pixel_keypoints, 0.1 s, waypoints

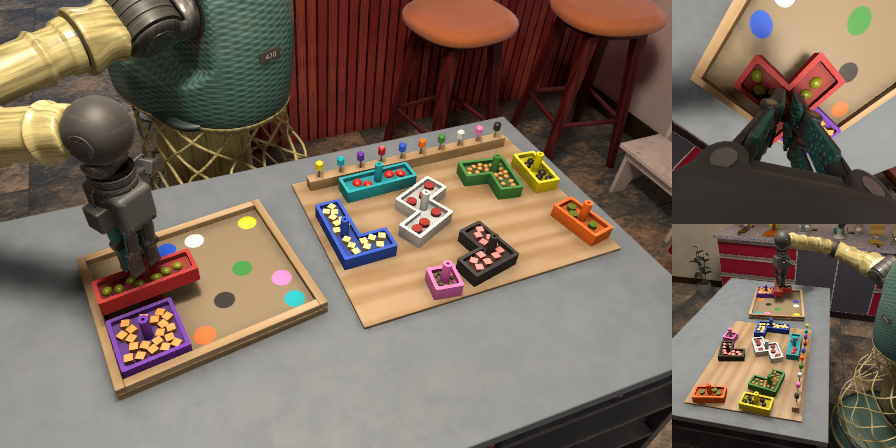R -302 51 862, -2 73 69, 82 40 -41, 10. Base. Camera 748, 2 -73 -69

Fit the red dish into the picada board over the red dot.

R286464505298547504309558506 B500500500
